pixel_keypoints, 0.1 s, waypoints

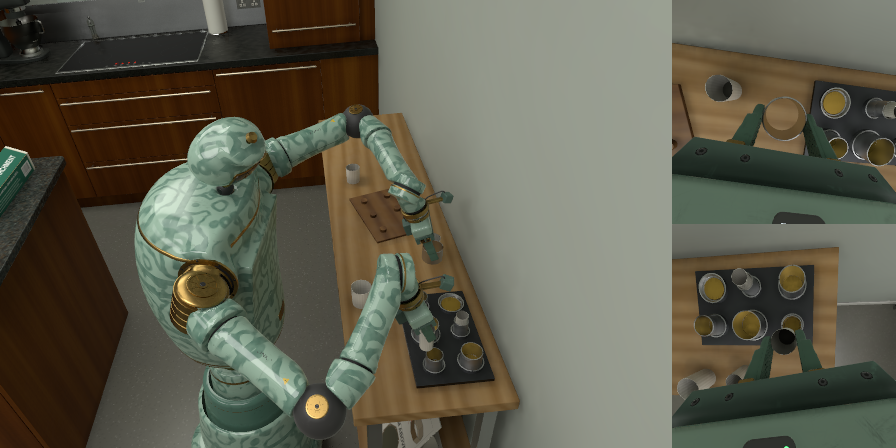R 199 232 1131, 40 65 64, 27 58 -76, 32. L 257 65 1374, 40 72 57, -2 63 -78, 54. Base. Camera 1028, -6 -78 -62

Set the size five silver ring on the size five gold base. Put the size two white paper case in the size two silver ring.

R575615492588649490597673494 L587504469603566471601542466 B500499499
